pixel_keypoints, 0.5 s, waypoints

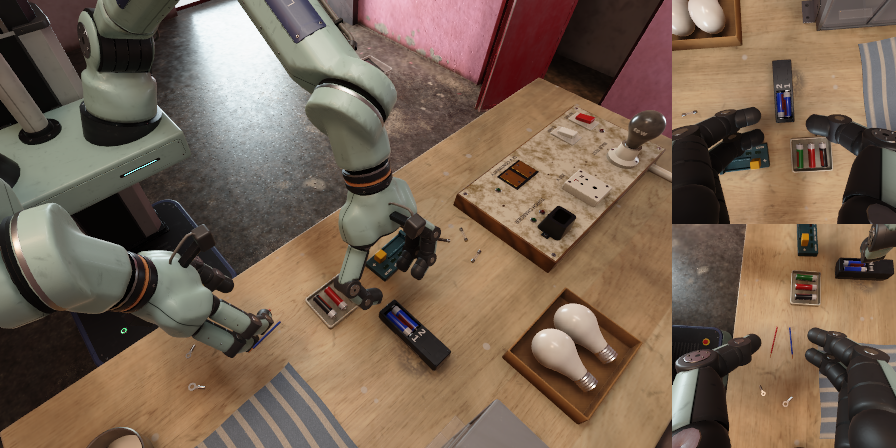R -141 115 567, 37 29 88, 65 59 -48, 60, tips 0 -42 177, 15 40 178, -15 41 178. L 87 90 593, 25 80 54, -76 51 -40, 52, tips 0 38 162, 15 -37 163, -15 -37 163. Camera 625, 0 -62 -78

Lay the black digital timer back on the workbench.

R341601500386589502418649498t500500500i500500500m500500500 L539480485538598488570560486t500500499i500500499m500500500
